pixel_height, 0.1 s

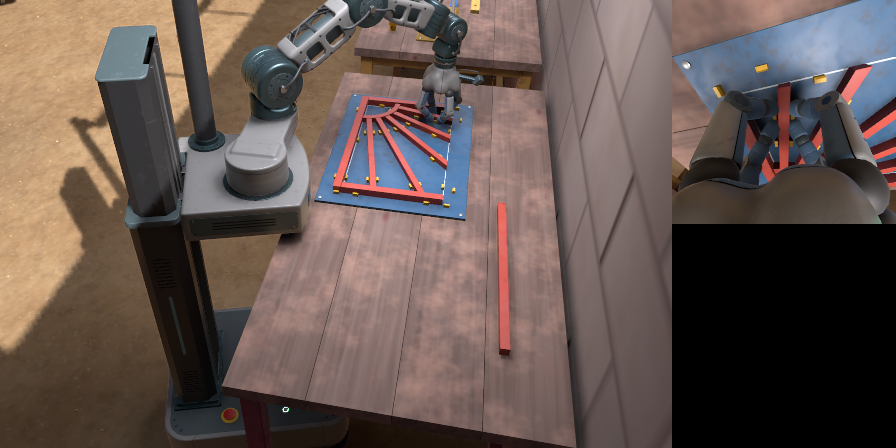R 284 955 1542, -1 100 1, -94 -1 -35, 21, tips 0 -20 155, 20 0 155, 0 20 155, -20 0 155. Base. Camera 980, 0 66 75, 100 0 0

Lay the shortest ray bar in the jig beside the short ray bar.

R436115025500500500485t500507497i488498494m500487493r513498493 B500500500
